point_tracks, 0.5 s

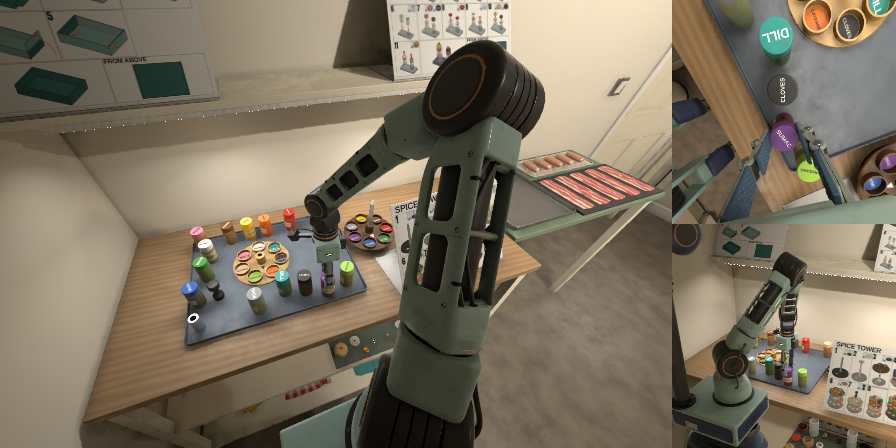R -26 155 757, 0 74 68, -18 -67 72, 42. Base. Head -20 43. Camera 1576, 0 -73 -68
0: (325.2, 248.2, 0.676)
1: (328.0, 284.1, 0.735)
2: (324.8, 267.1, 0.780)
base: (0.000, 0.000, 0.000)
head: (-0.354, 0.745)

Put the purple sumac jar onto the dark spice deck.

0: (325.2, 235.4, 0.650)
1: (327.9, 272.5, 0.712)
2: (325.0, 257.9, 0.750)
head: (-0.352, 0.745)
